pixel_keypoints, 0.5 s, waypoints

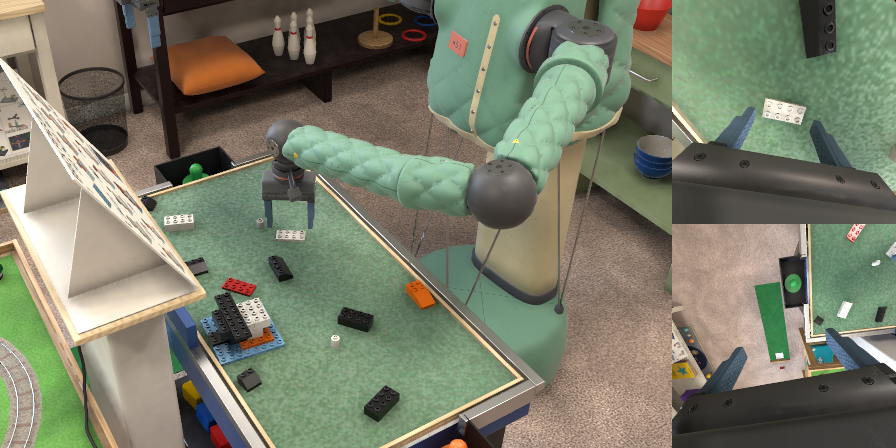R -427 -425 1899, -1 79 61, 60 49 -63, 110. L -100 -5 1874, -1 79 61, -100 -3 2, 77. Base. Camera 1198, 1 -79 -61

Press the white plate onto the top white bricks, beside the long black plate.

R300140500 L452436504432502504476504503 B500500500
